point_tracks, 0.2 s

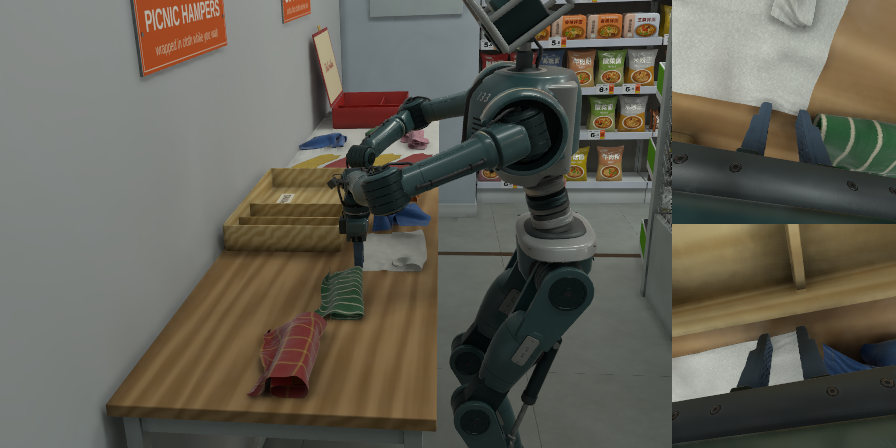R 77 17 1980, 5 94 33, 10 -33 94, 28. L 58 92 1780, 5 94 34, -10 34 -93, 28. Base. Camera 706, -4 -94 -34
0: (361.1, 187.7, 1.940)
1: (362.1, 232.1, 1.957)
2: (363.2, 226.2, 2.002)
10: (356.3, 214.4, 1.740)
11: (357.5, 263.5, 1.758)
12: (358.9, 256.0, 1.803)
base: (0.000, 0.000, 0.000)

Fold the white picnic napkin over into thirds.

0: (361.1, 188.4, 1.941)
1: (361.9, 232.8, 1.958)
2: (363.2, 226.9, 2.003)
10: (356.2, 215.3, 1.741)
11: (357.4, 264.3, 1.759)
12: (358.7, 256.8, 1.804)
